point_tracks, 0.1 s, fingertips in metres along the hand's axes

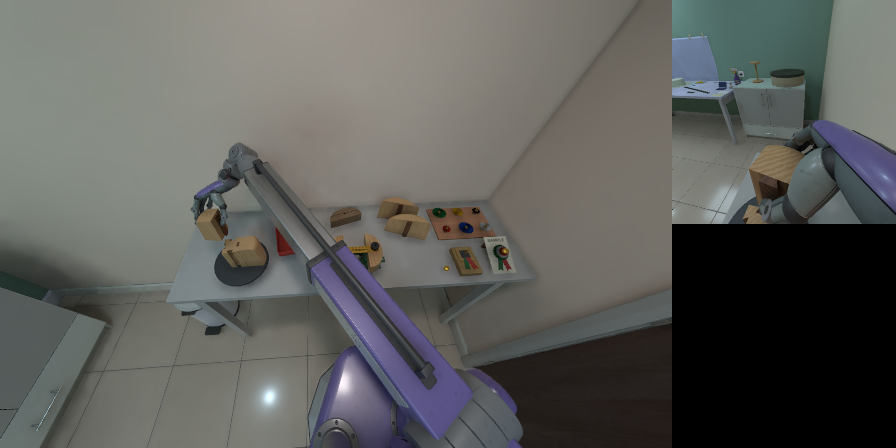R -400 -10 712, -4 98 21, -100 -5 3, 63, tips 16 8 123, 21 85 123, 5 86 123, -13 84 120, -28 80 107. Base. Camera 789, 0 -61 -79
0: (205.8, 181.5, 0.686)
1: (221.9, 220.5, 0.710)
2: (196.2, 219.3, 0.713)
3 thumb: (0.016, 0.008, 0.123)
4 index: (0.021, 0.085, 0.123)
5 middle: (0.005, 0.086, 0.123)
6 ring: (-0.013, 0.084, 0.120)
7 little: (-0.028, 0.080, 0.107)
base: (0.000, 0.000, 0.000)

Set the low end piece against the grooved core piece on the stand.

0: (197.6, 187.2, 0.674)
1: (215.0, 225.6, 0.700)
2: (192.6, 226.5, 0.698)
3 thumb: (0.016, 0.039, 0.117)
4 index: (0.020, 0.066, 0.122)
5 middle: (0.005, 0.075, 0.121)
6 ring: (-0.012, 0.080, 0.120)
